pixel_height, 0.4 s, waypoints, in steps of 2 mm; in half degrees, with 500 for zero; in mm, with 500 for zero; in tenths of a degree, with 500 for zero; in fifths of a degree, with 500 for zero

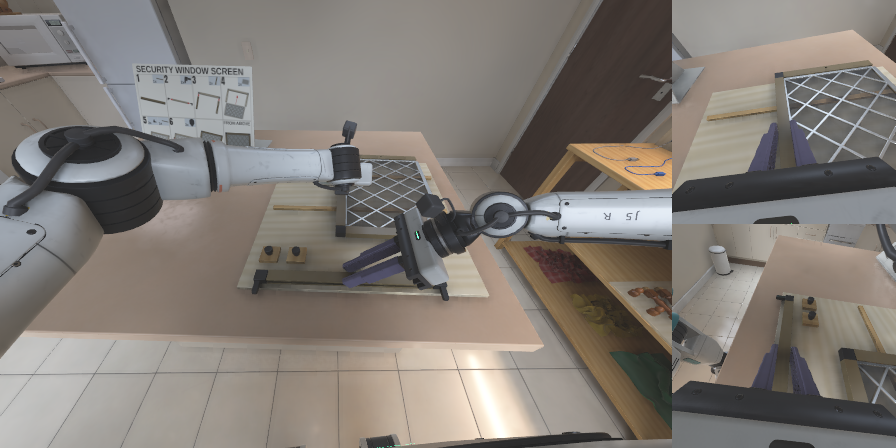R 29 380 241, -77 64 3, 4 0 100, 23. L 17 370 544, 2 64 77, 100 0 -3, 23. Base. Head -5 45. Camera 1317, 0 71 71, 100 0 0

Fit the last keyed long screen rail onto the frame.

R350271473500500500477 L341180474500500500477 B500500500 E501500
